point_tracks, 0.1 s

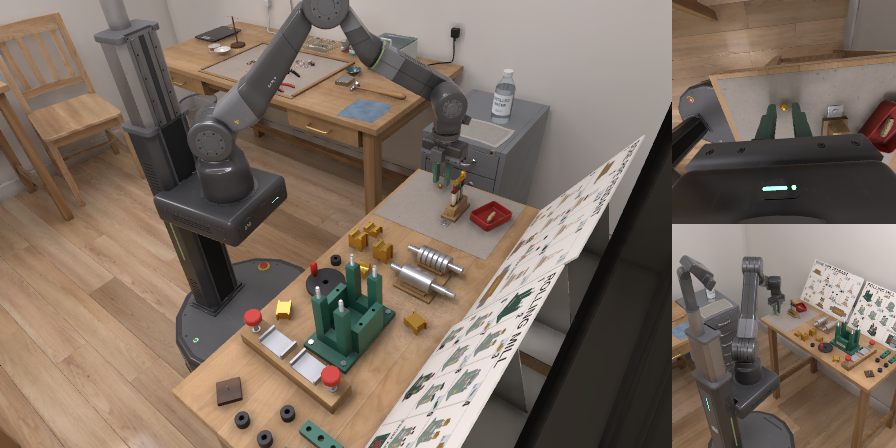R 286 -120 1243, 7 76 64, 78 36 -52, 22. Base. Camera 753, -7 -76 -64
0: (444.3, 139.7, 1.166)
1: (433.7, 176.2, 1.253)
2: (447.5, 181.0, 1.232)
base: (0.000, 0.000, 0.000)

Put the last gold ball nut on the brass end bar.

0: (443.7, 143.2, 1.172)
1: (433.1, 179.3, 1.259)
2: (446.8, 184.1, 1.238)
